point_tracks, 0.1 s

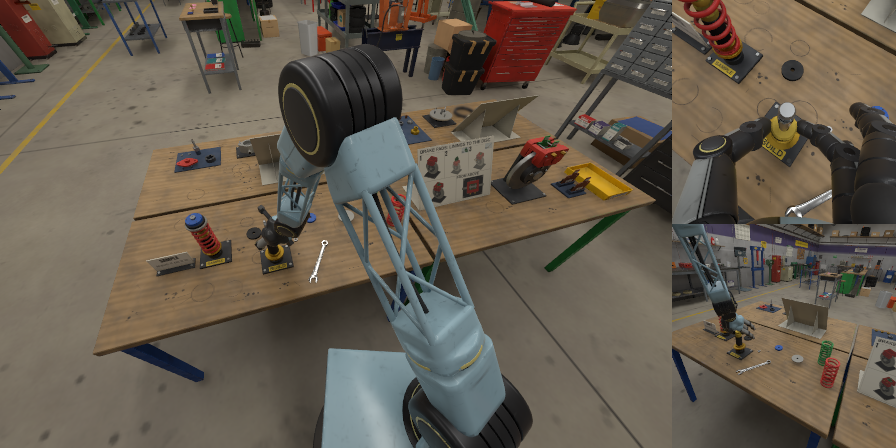R -251 51 972, -45 23 86, 65 -57 49, 31, tips 0 -28 176, 30 94 176, 0 26 178, -30 94 177. Camera 935, 0 -65 -76
0: (277.5, 229.9, 0.869)
1: (264.2, 240.3, 0.960)
2: (274.5, 232.4, 0.985)
3: (0.000, -0.028, 0.176)
4: (0.030, 0.094, 0.176)
5: (0.000, 0.026, 0.178)
6: (-0.030, 0.094, 0.177)

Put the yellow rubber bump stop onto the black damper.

0: (277.9, 229.9, 0.867)
1: (264.5, 240.4, 0.958)
2: (274.9, 232.5, 0.983)
3: (0.000, -0.028, 0.175)
5: (0.000, 0.027, 0.178)
6: (-0.030, 0.095, 0.176)
